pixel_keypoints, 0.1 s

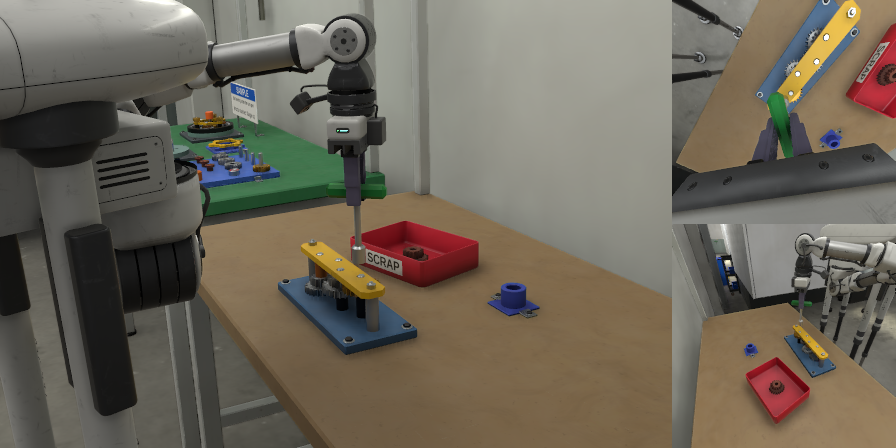R 29 -43 1148, 5 95 30, 27 -30 91, 17. Base. Camera 1340, -5 -95 -30

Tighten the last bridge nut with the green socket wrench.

R524346477527474480530465474 B500500500
